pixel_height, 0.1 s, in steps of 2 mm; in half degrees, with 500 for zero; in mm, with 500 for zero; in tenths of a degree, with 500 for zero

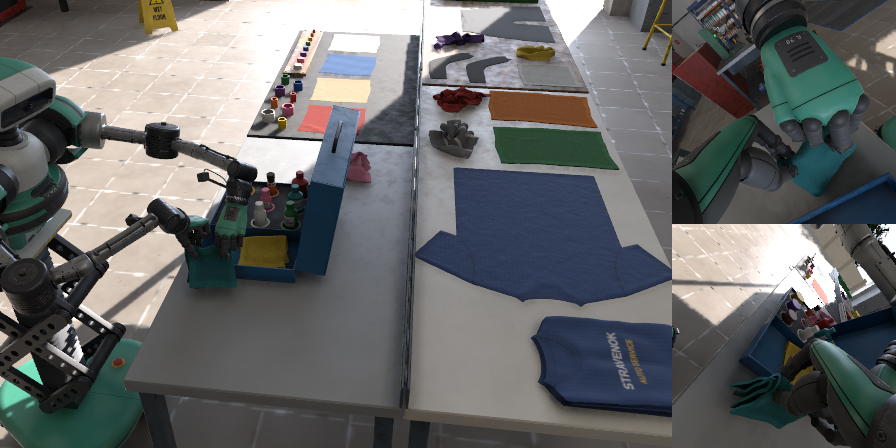R -377 1062 1363, 17 99 1, 14 -3 99, 5, tips 13 31 125, 22 51 125, 8 51 127, -10 43 56, -22 42 51. L -299 1061 1353, -12 99 -1, 14 3 99, 5, tips 17 -32 125, 24 -51 126, 5 -52 125, -10 -43 56, -22 -42 51. Base. Camera 2002, 0 58 81, 100 0 0

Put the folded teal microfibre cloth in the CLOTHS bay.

R197245469500500500495t505530488i498488495m497484492r500500500l501499501 L225248469500500500495t500471489i496516493m501511494r500501500l501501501 B500500500
